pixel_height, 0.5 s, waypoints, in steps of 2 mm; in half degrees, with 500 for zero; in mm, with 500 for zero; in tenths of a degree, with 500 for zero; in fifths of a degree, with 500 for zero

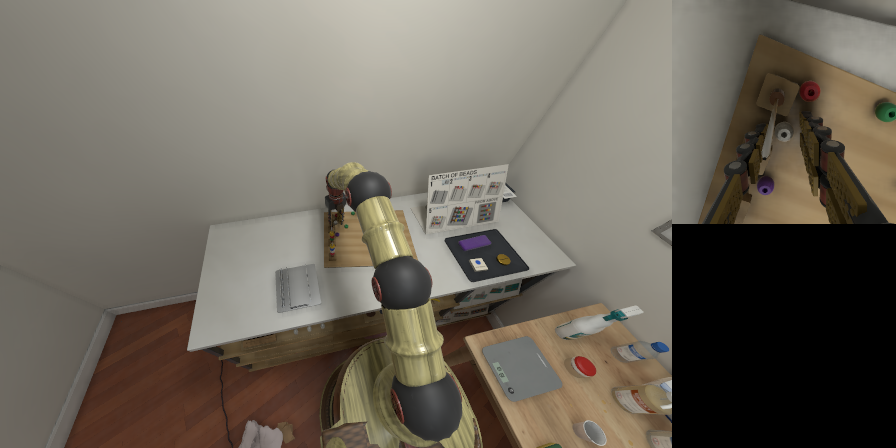R 0 894 746, 0 100 0, 90 0 44, 36. Base. Head -11 51. Camera 1746, 0 78 63, 100 0 0

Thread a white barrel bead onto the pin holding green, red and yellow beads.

R335220426501500500480 B500500500
